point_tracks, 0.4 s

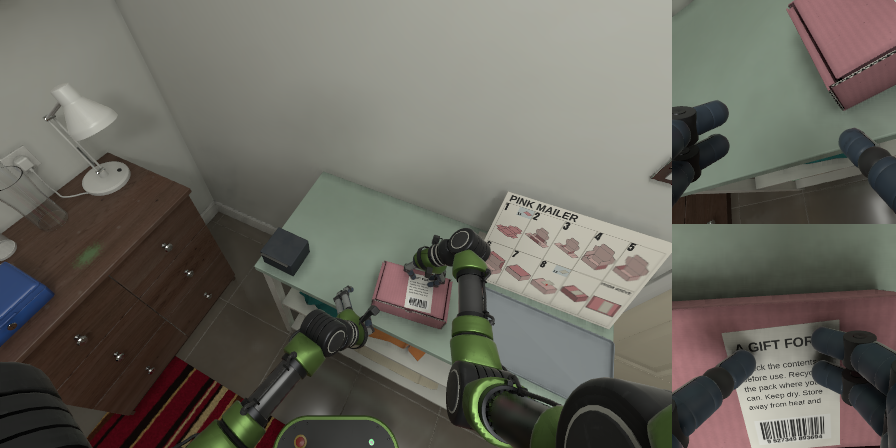R 262 164 986, 4 55 83, 96 22 -19, 34, tips 0 -27 145, 12 25 147, -12 25 146. L 58 220 889, 17 -26 95, 64 77 9, 69, tips 0 44 145, 12 -42 147, -12 -42 146. Base. Head 0 54. Camera 987, -1 -57 -82
0: (429.6, 259.2, 0.886)
1: (412.5, 275.1, 0.992)
2: (430.6, 279.6, 0.981)
3: (0.000, -0.027, 0.145)
4: (0.012, 0.025, 0.147)
5: (-0.012, 0.025, 0.146)
10: (350.6, 328.4, 0.775)
11: (366.4, 315.8, 0.893)
12: (345.8, 291.5, 0.885)
13: (0.000, 0.044, 0.145)
14: (0.012, -0.042, 0.147)
15: (-0.012, -0.042, 0.146)
base: (0.000, 0.000, 0.000)
head: (-0.001, 0.949)

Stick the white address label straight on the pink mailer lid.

0: (428.7, 265.5, 0.877)
1: (411.8, 281.0, 0.982)
2: (429.8, 285.4, 0.972)
3: (0.000, -0.026, 0.146)
5: (-0.012, 0.024, 0.146)
10: (339.7, 324.2, 0.772)
11: (357.6, 312.7, 0.890)
12: (334.7, 289.4, 0.885)
13: (0.000, 0.045, 0.145)
14: (0.012, -0.043, 0.147)
15: (-0.012, -0.043, 0.146)
